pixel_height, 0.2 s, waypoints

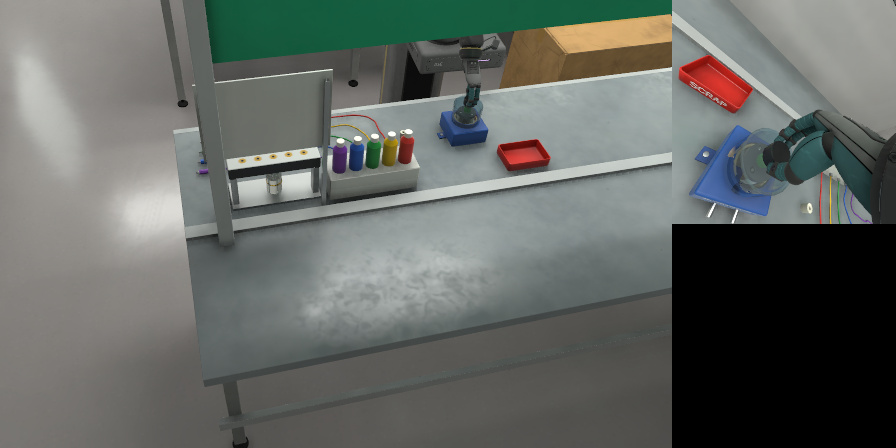R 426 1122 1522, 0 100 0, -1 0 -100, 24, tips 11 21 104, 20 57 106, 5 58 105. Base. Camera 1249, 3 74 67, 100 -3 0

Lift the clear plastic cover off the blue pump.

R469099126500481500485t505522492i498488496m500487496 B500500500
